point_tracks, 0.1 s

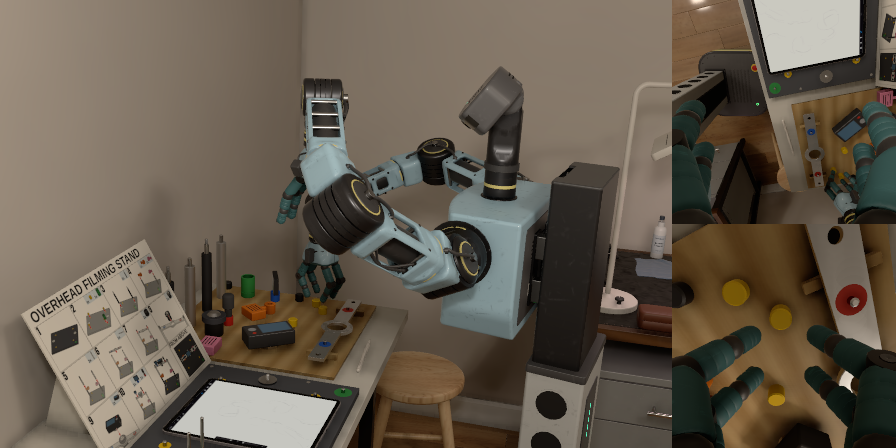R -39 168 2004, -3 96 29, 79 20 -58, 33, tips 19 -24 130, 19 25 130, -19 25 130, -19 -25 130. L -32 -6 1475, -4 95 30, -89 -17 43, 112, tips 19 66 131, 19 -66 131, -19 -66 131, -19 66 131. Base. Camera 820, 4 -96 -29
0: (320.0, 245.1, 1.969)
1: (310.7, 289.1, 2.019)
2: (327.5, 294.4, 1.989)
3: (0.019, -0.024, 0.130)
4: (0.019, 0.025, 0.130)
5: (-0.019, 0.025, 0.130)
6: (-0.019, -0.025, 0.130)
10: (319.3, 154.1, 1.440)
11: (285.7, 213.4, 1.504)
12: (349.9, 225.7, 1.447)
13: (0.019, 0.066, 0.131)
14: (0.019, -0.066, 0.131)
15: (-0.019, -0.066, 0.131)
16: (-0.019, 0.066, 0.131)
base: (0.000, 0.000, 0.000)

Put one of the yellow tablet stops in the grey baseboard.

0: (319.5, 250.7, 1.972)
1: (309.1, 294.4, 2.021)
2: (326.9, 299.9, 1.992)
3: (0.019, -0.028, 0.131)
4: (0.019, 0.029, 0.131)
5: (-0.019, 0.029, 0.131)
6: (-0.019, -0.029, 0.131)
10: (319.2, 153.9, 1.440)
11: (285.8, 213.5, 1.503)
12: (350.4, 225.3, 1.447)
